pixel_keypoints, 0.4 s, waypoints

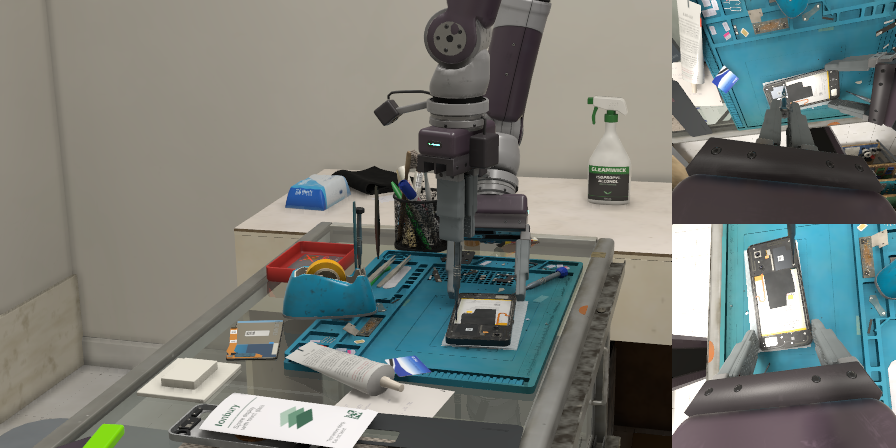R 192 82 1428, -10 93 -36, -98 -2 20, 74. L 141 5 1307, 2 96 27, 61 -22 76, 14. Base. Camera 486, -3 -96 -26

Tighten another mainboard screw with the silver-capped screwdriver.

R653465500684596500615592500 L620356500624505496615510504 B500500500
